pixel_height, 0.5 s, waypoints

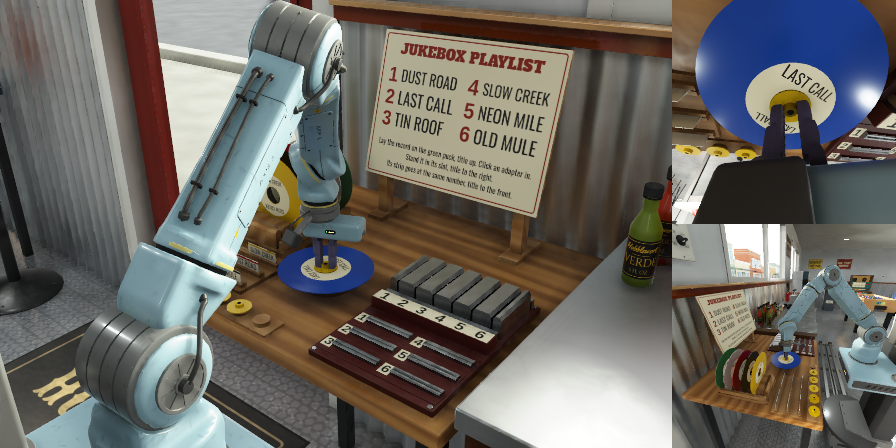R -42 594 1071, 0 100 -1, 95 -1 -30, 13. Base. Camera 647, -1 44 90, 100 3 0

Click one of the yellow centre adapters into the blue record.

R322262047500500500511 B500500500
